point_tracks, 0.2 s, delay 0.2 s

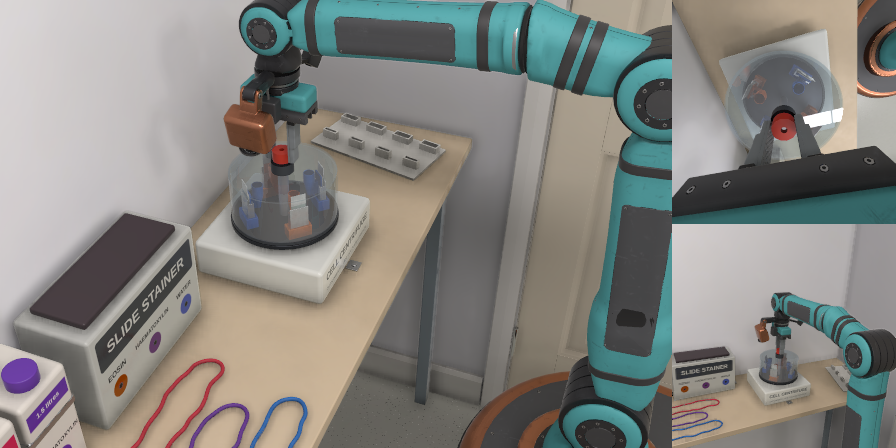R -88 -117 1383, 1 80 60, 92 23 -32, 30. Camera 943, 0 -80 -60
0: (277.2, 84.3, 1.311)
1: (267.2, 147.7, 1.391)
2: (294.7, 153.9, 1.375)

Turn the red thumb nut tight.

0: (276.6, 84.4, 1.311)
1: (279.6, 147.5, 1.391)
2: (281.1, 154.0, 1.376)
